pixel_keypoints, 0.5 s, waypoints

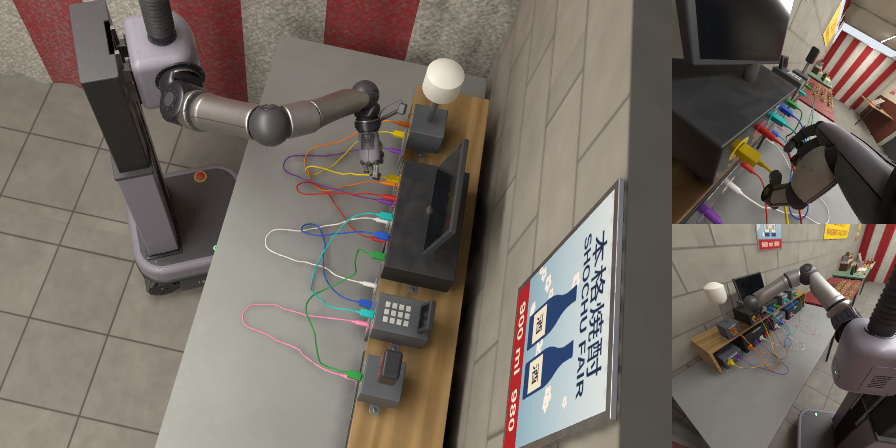R 113 -137 1791, 28 53 80, -18 85 -50, 17, tips 13 18 90, 14 61 92, 5 36 62, -8 34 55. Base. Camera 1816, 7 -42 -91

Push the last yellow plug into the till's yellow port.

R526372498541404498539425497t500500500i500500500m500500500r500500499
